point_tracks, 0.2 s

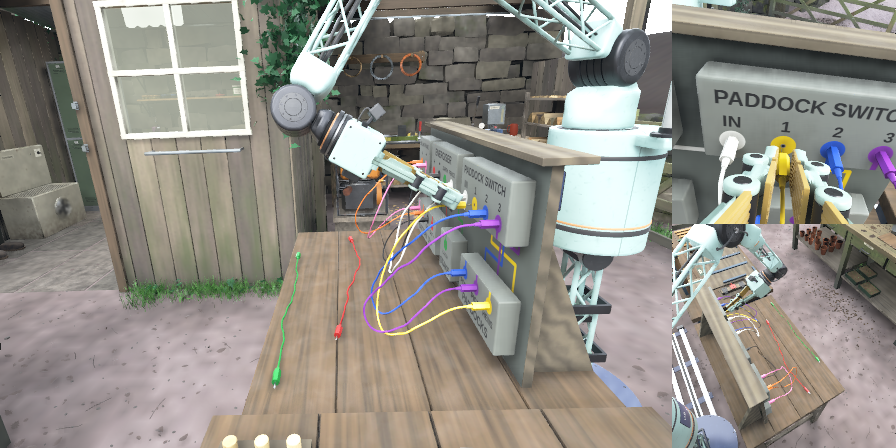R 219 -56 756, 88 46 9, -7 31 -95, 13. Camera 494, -4 -95 -32
0: (393.4, 165.9, 0.746)
1: (444.7, 192.8, 0.772)
2: (448.1, 196.9, 0.740)

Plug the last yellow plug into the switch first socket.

0: (397.0, 165.8, 0.745)
1: (448.9, 193.5, 0.765)
2: (451.0, 196.0, 0.746)
